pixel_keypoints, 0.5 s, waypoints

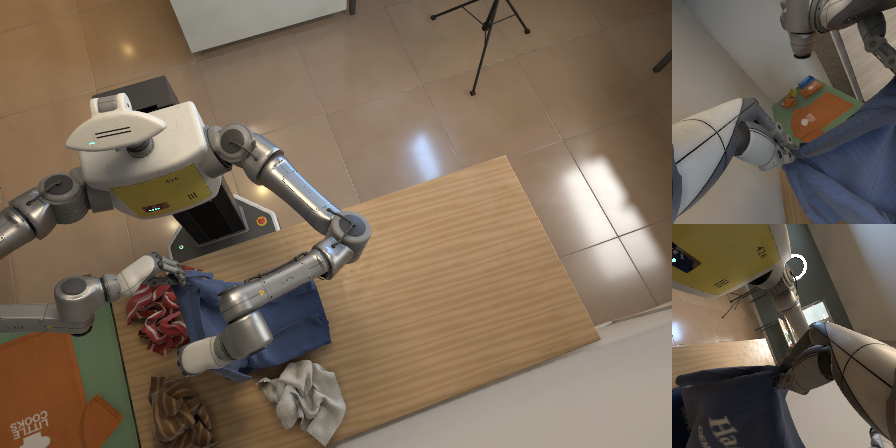R -395 133 1224, 57 34 75, 57 -82 -6, 0, tips 17 41 136, 24 55 136, 7 53 136, -11 51 132. L -325 316 1159, -22 40 89, 92 -22 33, 0, tips 17 -41 135, 26 -54 136, 7 -54 136, -11 -51 132. Base. Camera 2459, 0 -33 -94

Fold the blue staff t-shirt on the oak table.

R287559483328585485332575485t503526489i497484494m499492495 L346690481356700484344706482t503474489i496514495m499509495r500499500 B500500500
